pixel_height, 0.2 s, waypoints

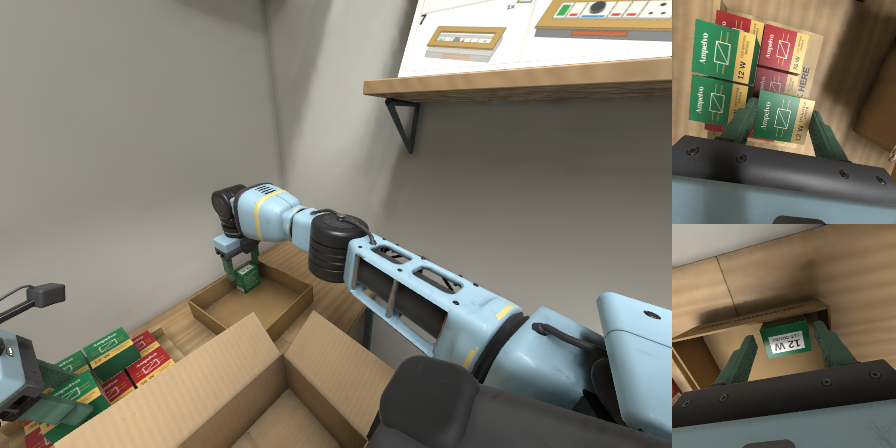R -264 395 520, -8 99 6, 52 -1 85, 71. L -374 358 177, 18 95 25, 83 -1 -56, 62. Base. Camera 467, 0 44 90, 100 0 0

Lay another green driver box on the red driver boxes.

R244272053500501500500 L076402093500500501492 B500500500
